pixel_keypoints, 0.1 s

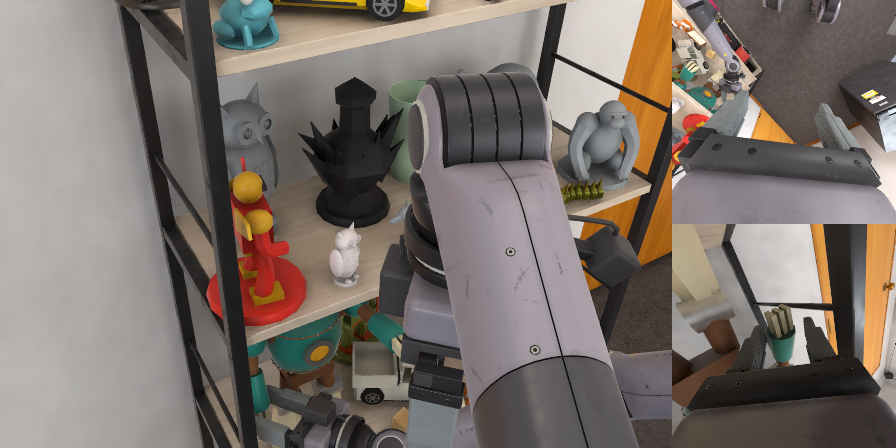R -109 272 989, -90 -20 38, -43 43 -80, 53. L 75 119 481, 0 80 60, -28 57 -77, 94. Camera 968, 0 -80 -60

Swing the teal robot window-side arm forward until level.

R507819489442761485419808486 L621554500
